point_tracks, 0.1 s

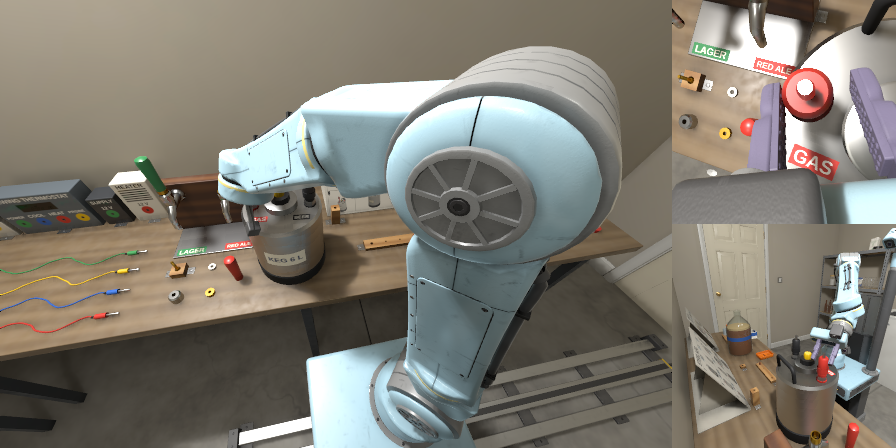R -222 -81 543, -43 -3 90, 82 -42 38, 38. Camera 633, 0 -68 -73
0: (243.8, 181.3, 0.435)
1: (226.8, 192.6, 0.532)
2: (251.5, 183.6, 0.554)

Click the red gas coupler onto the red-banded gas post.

0: (244.1, 181.6, 0.435)
1: (227.0, 192.8, 0.532)
2: (251.6, 183.7, 0.554)
